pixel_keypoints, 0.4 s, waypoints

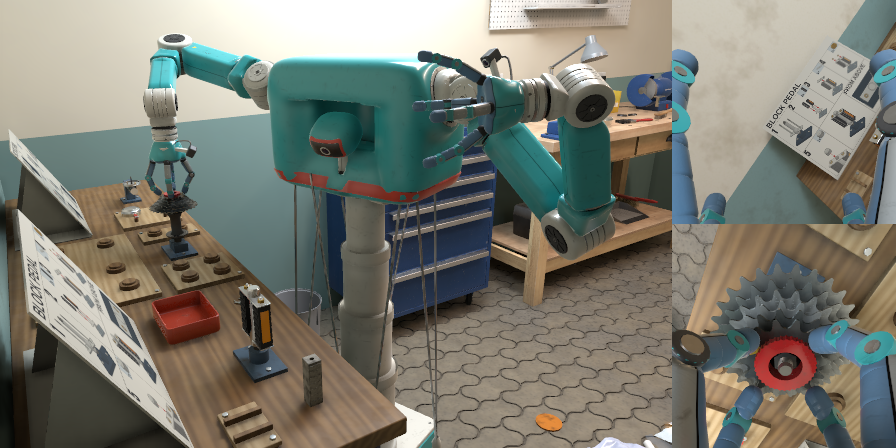R -411 -85 1366, 2 94 33, -98 9 -20, 47, tips 0 -30 123, 30 0 123, 0 30 123, -30 0 123. L 129 -158 762, -100 10 1, -2 -29 96, 126, tips 0 73 123, 73 0 123, 0 -73 123, -73 0 123. Base. Camera 1397, -2 -94 -34

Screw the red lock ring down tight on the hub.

R330377500346442518325454482i501500500m500500500r500500500 B500500500
